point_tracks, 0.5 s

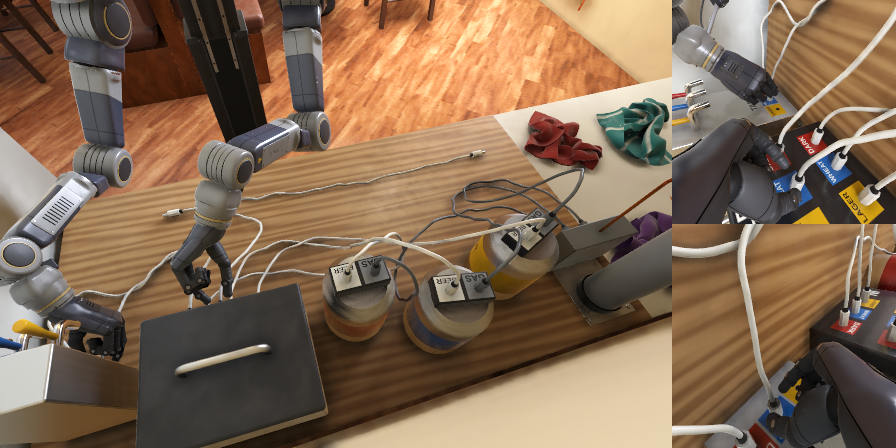R -444 260 630, -5 99 14, 87 -2 48, 14, tips 15 26 125, 15 67 126, 6 44 73, -10 40 65, -21 39 59. L -219 127 607, 32 92 22, 95 -32 -4, 14, tips 15 -27 124, 15 -67 125, 7 -44 74, -10 -41 65, -22 -40 59. Base. Camera 736, 0 -52 -85
0: (97.2, 299.9, 0.614)
1: (89.1, 362.7, 0.622)
2: (111.0, 358.7, 0.638)
3: (0.015, 0.026, 0.125)
4: (0.015, 0.067, 0.126)
5: (0.006, 0.044, 0.073)
6: (-0.010, 0.040, 0.065)
7: (-0.021, 0.039, 0.059)
10: (187.2, 232.7, 0.581)
11: (223.5, 290.0, 0.607)
12: (206.3, 295.8, 0.608)
13: (0.015, -0.027, 0.124)
14: (0.015, -0.067, 0.125)
15: (0.007, -0.044, 0.074)
16: (-0.010, -0.041, 0.065)
17: (-0.022, -0.040, 0.059)
base: (0.000, 0.000, 0.000)

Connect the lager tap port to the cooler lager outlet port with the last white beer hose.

0: (113.9, 272.6, 0.613)
1: (94.8, 333.1, 0.621)
2: (115.3, 333.5, 0.634)
3: (0.014, 0.027, 0.125)
4: (0.015, 0.066, 0.125)
5: (0.006, 0.044, 0.074)
6: (-0.010, 0.040, 0.066)
7: (-0.021, 0.040, 0.059)
10: (212.9, 198.6, 0.593)
11: (258.6, 248.0, 0.625)
12: (243.6, 257.6, 0.622)
13: (0.015, -0.028, 0.124)
14: (0.015, -0.066, 0.125)
16: (-0.010, -0.040, 0.066)
17: (-0.021, -0.039, 0.060)
base: (-0.001, 0.000, -0.002)
